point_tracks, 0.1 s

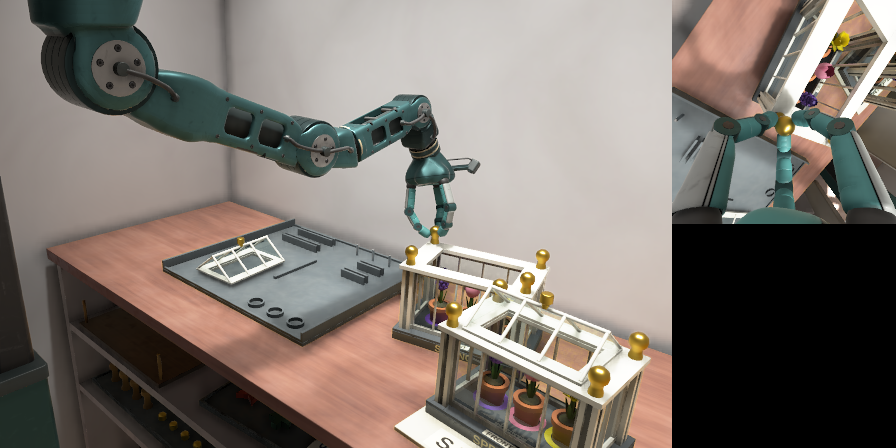R 201 11 1125, 10 99 1, -50 6 -86, 19, tips 0 -17 152, 17 10 152, -15 9 152. Base. Camera 573, 2 -94 -34
0: (428.3, 169.6, 1.124)
1: (437.6, 227.9, 1.142)
2: (430.8, 229.2, 1.108)
3: (0.000, -0.017, 0.152)
4: (0.017, 0.010, 0.152)
5: (-0.015, 0.009, 0.152)
base: (0.000, 0.000, 0.000)

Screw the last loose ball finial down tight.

0: (430.1, 169.6, 1.125)
1: (437.2, 228.3, 1.135)
2: (431.7, 228.9, 1.115)
3: (0.000, -0.011, 0.149)
4: (0.009, 0.005, 0.148)
5: (-0.008, 0.004, 0.148)
